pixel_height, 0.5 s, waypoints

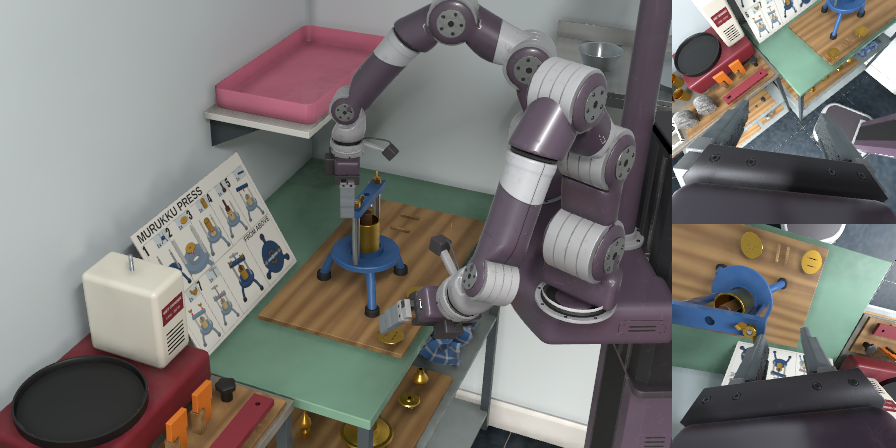R 21 988 1766, 0 100 1, -3 1 -100, 46. L 122 919 1258, -41 73 54, 91 27 33, 94. Base. Camera 1269, 0 50 86, 100 0 0

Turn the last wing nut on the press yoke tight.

R356198280500482500501 L413323350 B500500500
